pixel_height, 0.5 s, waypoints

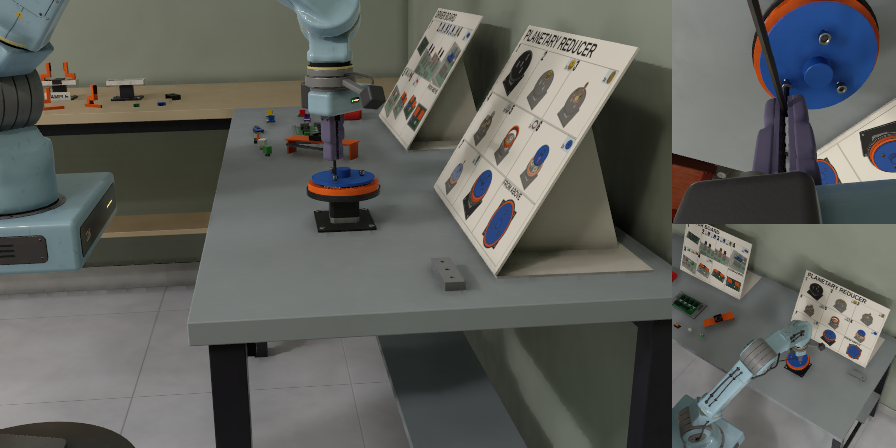R -10 237 1127, 0 100 0, 64 0 76, 3. Camera 349, -1 29 96, 100 2 0

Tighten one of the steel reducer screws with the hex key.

R332153107500524500497
